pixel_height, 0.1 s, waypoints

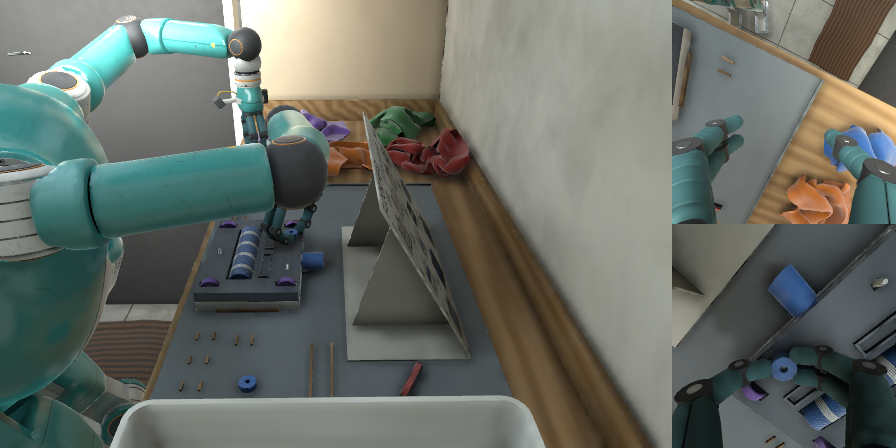R -90 559 948, 1 100 0, -65 0 -76, 16, tips 0 -19 129, 12 14 130, -12 15 130. L -196 472 1225, 1 100 -1, -38 1 93, 90, tips 0 54 146, 12 -52 147, -12 -53 147. Base. Camera 606, 0 49 87, 100 0 0

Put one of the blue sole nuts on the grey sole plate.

R290237045501605500486t500508497i500495497m500494497 L253145134500500500501t500500500m500500501 B500500500
